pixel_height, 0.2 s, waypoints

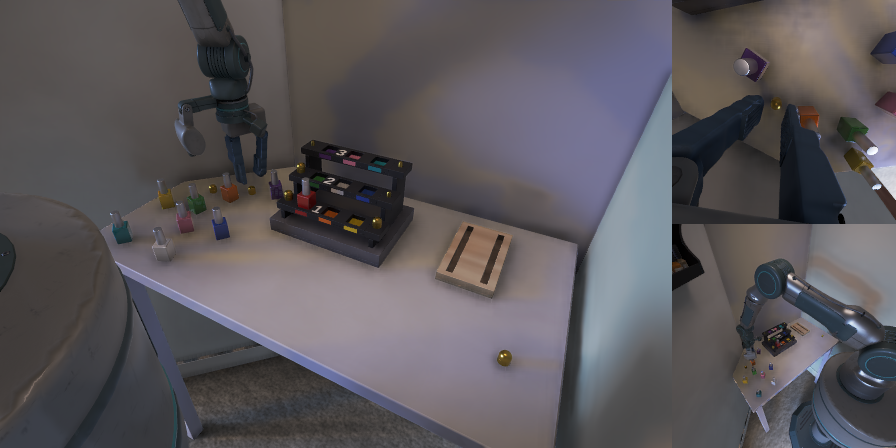R -206 426 765, 0 100 0, -82 0 -57, 27. Camera 475, -1 59 81, 100 1 0

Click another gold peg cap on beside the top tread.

R245183029500500500500
